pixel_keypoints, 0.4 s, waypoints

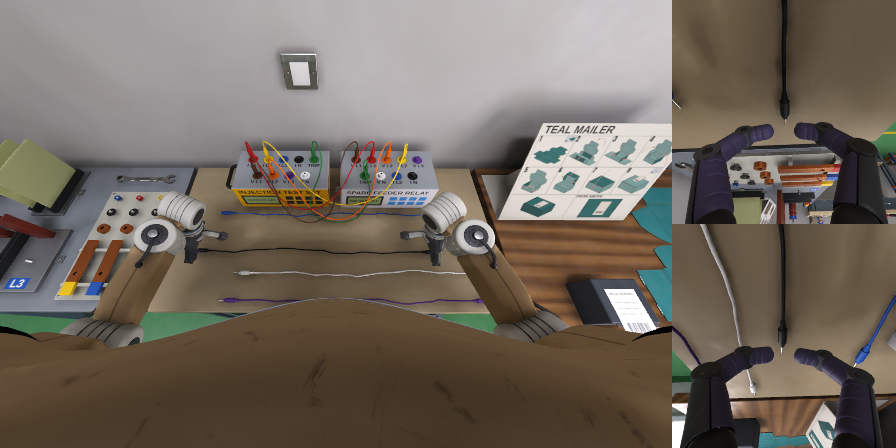R 287 72 671, 28 41 87, 4 -91 42, 21, tips 0 -19 130, 0 18 131. L -418 67 676, -38 41 83, -2 89 -45, 21, tips 0 19 130, 0 -19 131. Base. Head 0 63. Camera 671, 0 -45 -89

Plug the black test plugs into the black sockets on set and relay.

R591518569590548557588534553i500500500 L365518557366549546371527551t500500500i500499500 B500500500 E499499
